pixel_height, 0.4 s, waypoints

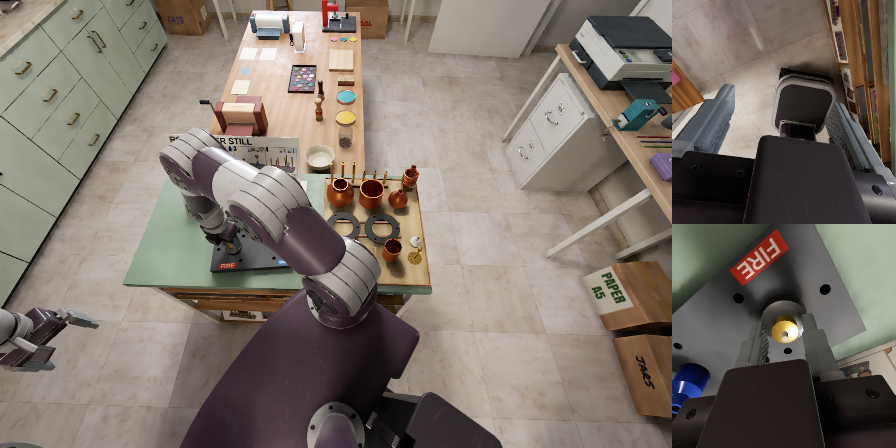R -340 815 400, -1 100 0, -93 -1 36, 36. L -600 679 83, 0 100 0, 57 0 82, 94. Base. Head -55 60. Camera 877, 0 87 50, 100 0 0

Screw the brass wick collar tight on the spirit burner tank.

R230243062500500500464 L068342198 B500500500
